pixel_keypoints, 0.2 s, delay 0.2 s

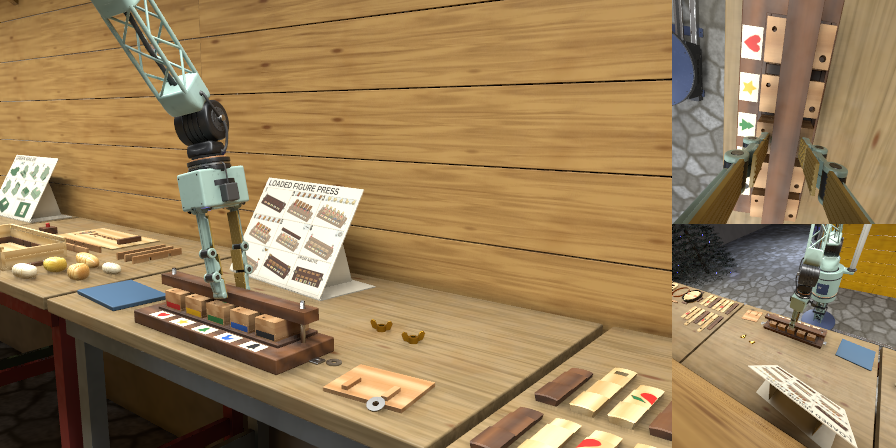R -221 125 1367, 17 98 4, 66 -14 74, 49. Base. Camera 1306, -1 -98 -17

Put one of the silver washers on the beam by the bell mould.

R389474487386564486411555488 B500500500
